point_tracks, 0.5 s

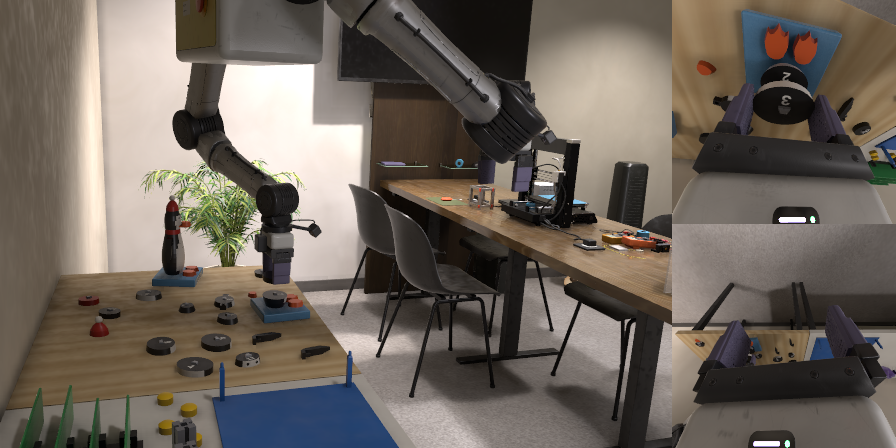R 351 -89 1324, -3 98 22, 45 21 -87, 94. L -138 114 1441, -4 98 21, 38 21 -90, 67. Base. Camera 1323, 4 -98 -22
0: (507.1, 123.3, 1.298)
1: (483.9, 176.8, 1.373)
2: (520.9, 185.0, 1.275)
10: (276.0, 221.8, 1.416)
11: (280.6, 278.3, 1.402)
12: (269.6, 267.6, 1.481)
base: (0.000, 0.000, 0.000)

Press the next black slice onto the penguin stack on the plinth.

0: (507.0, 123.4, 1.297)
1: (483.8, 177.0, 1.373)
2: (520.8, 185.2, 1.274)
10: (275.4, 225.0, 1.416)
11: (279.5, 281.0, 1.407)
12: (269.7, 271.3, 1.477)
